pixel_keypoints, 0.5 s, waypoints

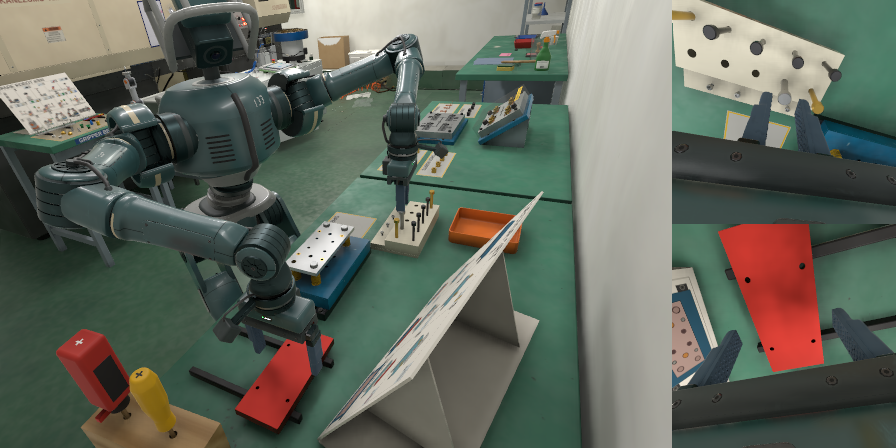R -81 214 625, 8 85 53, -89 -17 42, 100. L 162 -52 933, 8 85 52, -36 51 -78, 27. Base. Camera 565, -9 -85 -52

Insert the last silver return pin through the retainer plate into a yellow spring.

R438612500 L565409509563483509567469508 B500500500
